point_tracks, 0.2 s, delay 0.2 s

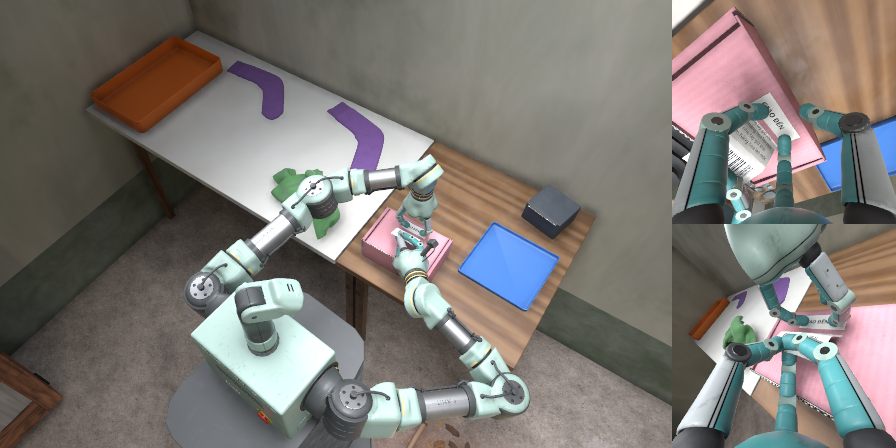R 185 40 1457, -11 -62 78, 47 65 59, 0, tips 0 -7 146, 7 1 146, -1 8 145. L 236 1 1523, 5 56 83, 57 -70 43, 41, tips 0 29 147, 25 -14 146, -25 -14 146. Base. Camera 1345, -2 -58 -81
0: (411.4, 267.0, 1.364)
1: (400.2, 235.1, 1.451)
2: (403.1, 239.7, 1.463)
3: (0.000, -0.007, 0.146)
4: (0.007, 0.001, 0.146)
5: (-0.001, 0.008, 0.145)
10: (419.7, 198.9, 1.423)
11: (421.4, 216.1, 1.536)
12: (410.9, 230.7, 1.510)
13: (0.000, 0.029, 0.147)
14: (0.025, -0.014, 0.146)
15: (-0.025, -0.014, 0.146)
base: (0.000, 0.000, 0.000)

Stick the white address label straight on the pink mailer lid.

0: (411.4, 266.9, 1.364)
1: (399.6, 234.2, 1.449)
2: (403.6, 240.5, 1.465)
3: (0.000, -0.014, 0.146)
4: (0.013, 0.005, 0.146)
5: (-0.009, 0.011, 0.145)
10: (419.5, 200.1, 1.429)
11: (421.5, 216.6, 1.543)
12: (410.3, 232.1, 1.515)
14: (0.027, -0.016, 0.148)
15: (-0.026, -0.016, 0.148)
